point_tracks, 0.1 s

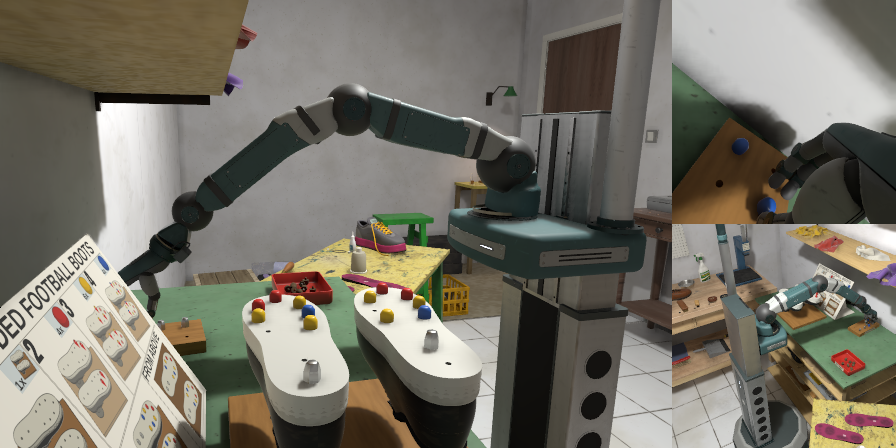R -384 184 926, -1 98 19, -99 2 -14, 23, tips 16 28 124, 24 66 125, 6 66 125. Base. Camera 409, 1 -98 -19
0: (130.4, 258.3, 0.903)
1: (146.7, 318.2, 0.929)
2: (123.1, 319.3, 0.923)
3: (0.016, 0.028, 0.124)
4: (0.024, 0.066, 0.125)
5: (0.006, 0.066, 0.125)
base: (0.000, 0.000, 0.000)

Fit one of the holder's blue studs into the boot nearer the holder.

0: (131.0, 264.0, 0.905)
1: (147.2, 323.7, 0.931)
2: (123.6, 324.7, 0.925)
4: (0.024, 0.065, 0.126)
